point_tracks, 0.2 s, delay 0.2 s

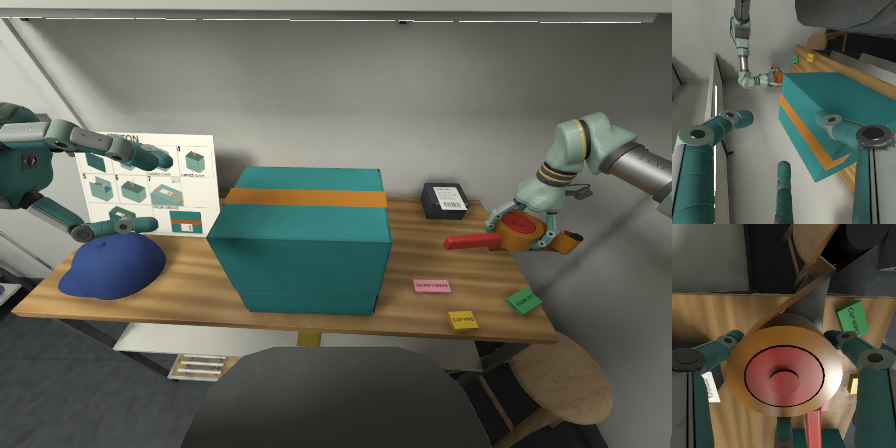R 452 12 614, 0 71 71, -53 60 -60, 99, tips 0 -57 147, 49 28 147, -51 30 147. L -210 -47 271, 88 14 46, -23 96 14, 79, tips 0 48 147, 41 -23 146, -41 -24 147. Base. Head 0 45. Camera 1367, 0 -71 -71
0: (542.1, 189.5, 0.529)
1: (515.3, 214.0, 0.650)
2: (511.1, 242.8, 0.578)
3: (0.000, -0.057, 0.147)
4: (0.049, 0.028, 0.147)
5: (-0.051, 0.030, 0.147)
10: (-18.9, 151.3, 0.216)
11: (142.3, 223.2, 0.278)
12: (152.5, 135.8, 0.264)
13: (0.000, 0.048, 0.147)
14: (0.041, -0.023, 0.146)
15: (-0.041, -0.024, 0.147)
base: (0.000, 0.000, 0.000)
head: (0.000, 0.780)

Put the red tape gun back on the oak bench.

0: (542.8, 189.1, 0.528)
1: (515.4, 215.3, 0.644)
2: (511.9, 240.5, 0.581)
3: (0.000, -0.020, 0.140)
4: (0.003, 0.001, 0.131)
5: (-0.003, 0.000, 0.132)
10: (-19.0, 151.2, 0.215)
11: (142.4, 223.5, 0.278)
12: (152.7, 135.6, 0.264)
15: (-0.041, -0.023, 0.147)
base: (0.023, 0.075, -0.051)
head: (-0.002, 0.780)
